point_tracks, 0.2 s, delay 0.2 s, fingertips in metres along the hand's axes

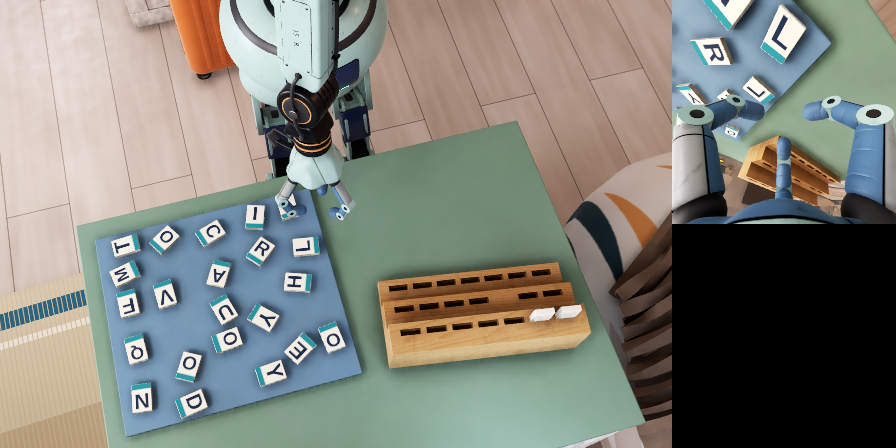R -28 -30 1343, 5 64 76, 93 -31 20, 47, tips 0 -32 132, 27 15 132, -27 16 133. Base. Camera 1291, 0 -41 -91
0: (313.7, 157.0, 1.252)
1: (300.7, 211.9, 1.337)
2: (336.6, 200.1, 1.350)
3 thumb: (0.000, -0.032, 0.132)
4 index: (0.027, 0.015, 0.132)
5 middle: (-0.027, 0.016, 0.133)
base: (0.000, 0.000, 0.000)

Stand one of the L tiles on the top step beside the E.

0: (280.8, 145.5, 1.278)
1: (271.4, 193.9, 1.373)
2: (308.1, 196.1, 1.363)
